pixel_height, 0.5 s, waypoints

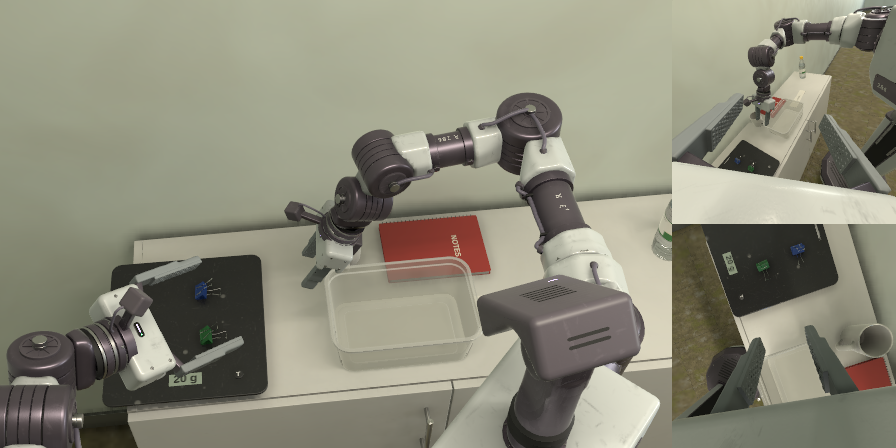R -57 1264 940, -41 91 8, -1 -8 100, 53. L -163 934 640, 72 32 62, 48 41 -77, 104. Camera 1485, -1 77 64, 100 1 0

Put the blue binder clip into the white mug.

R240236249500501501500 L209304551
